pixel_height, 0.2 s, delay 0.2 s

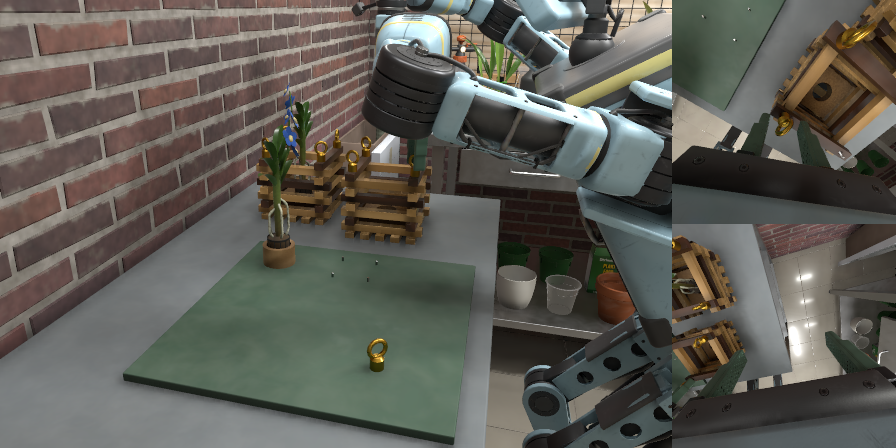R 126 146 1374, 0 100 0, 29 0 96, 110. L 148 271 1015, 0 100 0, -12 0 99, 40. Base. Camera 433, 0 36 93, 100 0 0

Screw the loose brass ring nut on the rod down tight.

R388068287 L415160161501389500500 B500500500
